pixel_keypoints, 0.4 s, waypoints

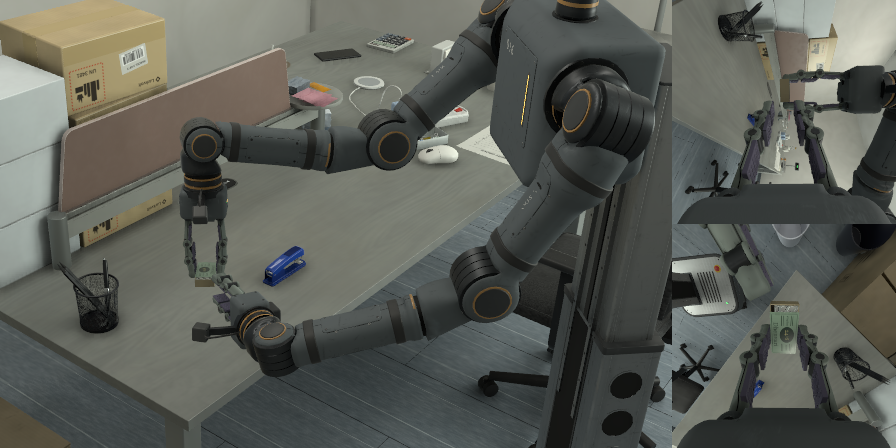R -227 73 1742, -1 93 37, -100 0 -4, 34. L -192 113 1686, -46 -33 82, 1 -93 -37, 27. Camera 1196, 4 -87 -49

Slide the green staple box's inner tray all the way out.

R368465500384556505358564494 L414641499386579499387616499
